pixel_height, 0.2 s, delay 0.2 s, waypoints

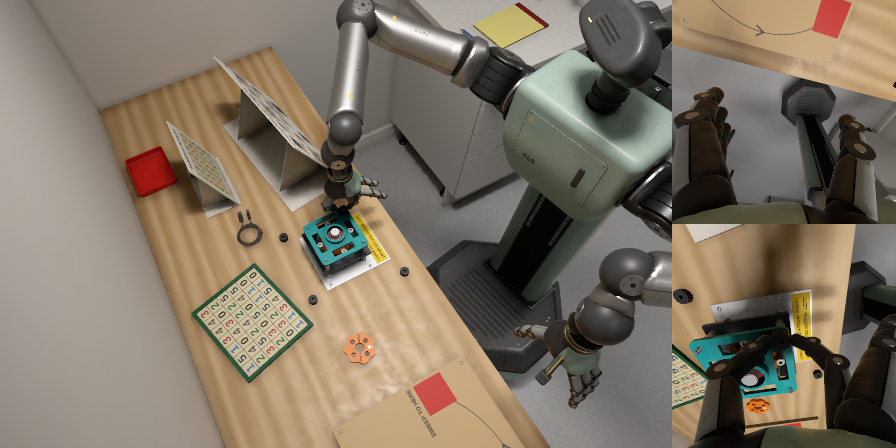R -18 1102 713, 4 100 3, 91 -5 40, 19, tips 0 -22 145, 23 102 130, 0 14 147, -23 104 128. L 367 945 256, 0 100 0, -60 0 80, 126, tips 0 76 145, 23 -74 147, 0 -74 147, -23 -74 147. Base. Camera 1222, -3 86 51, 100 4 0

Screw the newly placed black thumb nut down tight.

R343206120499603500485t500511496i500501499m500485494r500500500 L550361276500500500500 B500499500
